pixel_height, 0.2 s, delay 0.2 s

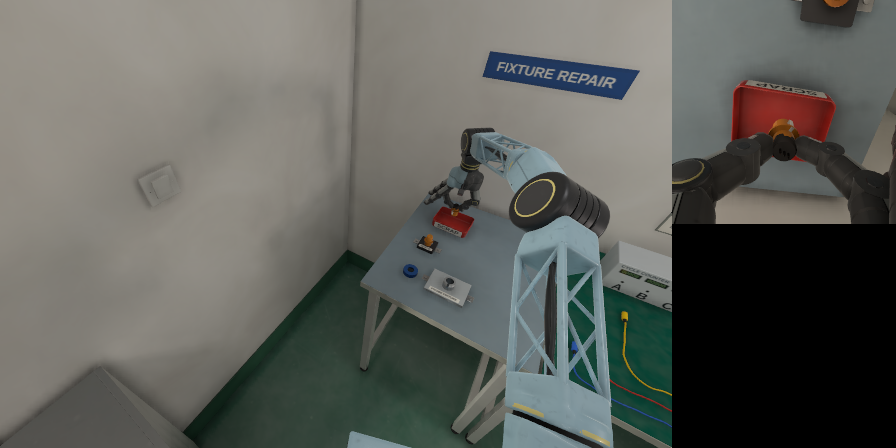R 463 711 901, 6 99 9, -87 1 50, 15, tips 0 -20 175, 30 106 172, 0 18 177, -30 107 171. Camera 838, 0 67 74, 100 0 0

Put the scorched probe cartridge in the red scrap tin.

R454206099502503499485t500525488i500503497m500461479r500502499
